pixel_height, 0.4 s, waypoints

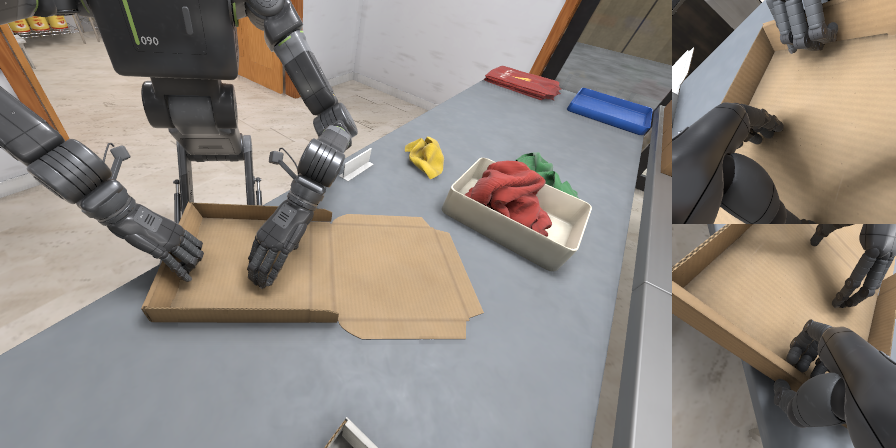R -285 505 385, -20 98 -2, 98 20 6, 16, tips 19 54 117, 23 83 105, 5 86 111, -13 82 105, -32 104 103. L -71 511 409, 0 100 -3, 63 2 78, 96, tips 16 9 122, 21 -106 124, 4 -107 125, -13 -107 122, -28 -103 103. Base. Camera 526, 7 69 72, 99 -11 0

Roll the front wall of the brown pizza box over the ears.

R159262012501500503485t505526477i500498501m500498500r500497501l499503498 L276262000504498500500t503499501i500499500m498504502r500500500l500498500 B500500500
